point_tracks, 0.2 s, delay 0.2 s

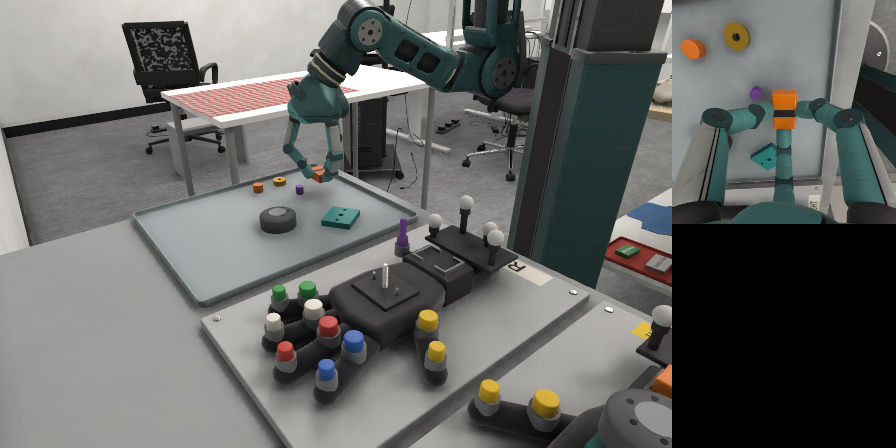R -26 -93 785, 2 88 47, 100 -2 0, 25, tips 0 -21 152, 19 11 152, -17 10 151. Base. Camera 332, -3 -88 -47
0: (317.3, 99.6, 0.728)
1: (307.4, 169.6, 0.785)
2: (333.0, 169.0, 0.785)
3: (0.000, -0.021, 0.152)
4: (0.019, 0.011, 0.152)
5: (-0.017, 0.010, 0.151)
base: (0.000, 0.000, 0.000)

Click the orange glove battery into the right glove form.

0: (340.3, 82.2, 0.639)
1: (332.4, 162.5, 0.696)
2: (351.6, 161.7, 0.696)
3: (0.000, -0.004, 0.144)
4: (-0.003, -0.002, 0.139)
5: (0.004, -0.002, 0.139)
